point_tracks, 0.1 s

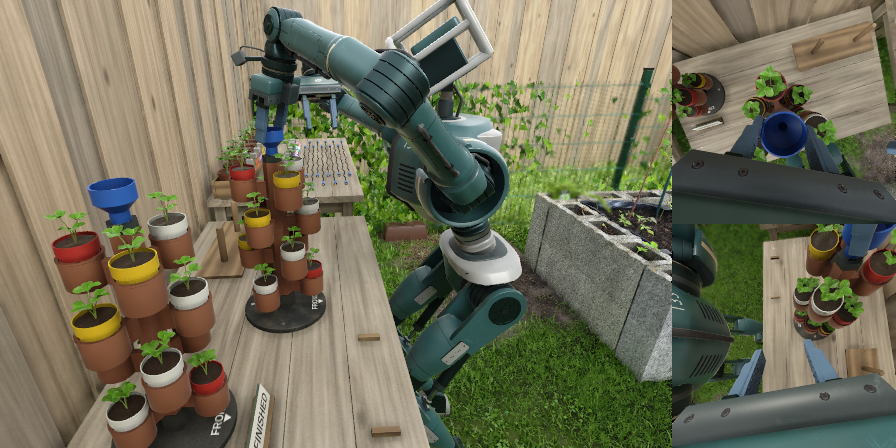R -36 -252 980, 13 99 -8, -97 11 -20, 54. L -142 -193 825, -22 83 51, 45 -37 81, 54. Base. Camera 611, -2 -91 -41
0: (315.0, 78.6, 0.990)
1: (334.9, 123.1, 0.987)
2: (306.2, 124.7, 0.972)
10: (276.6, 74.9, 0.764)
11: (278.7, 129.6, 0.855)
12: (258.1, 136.0, 0.795)
base: (0.000, 0.000, 0.000)

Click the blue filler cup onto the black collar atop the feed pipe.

0: (315.0, 78.6, 0.990)
1: (335.0, 123.0, 0.987)
2: (306.3, 124.7, 0.973)
10: (276.8, 75.6, 0.765)
11: (277.5, 130.5, 0.852)
12: (259.7, 136.1, 0.800)
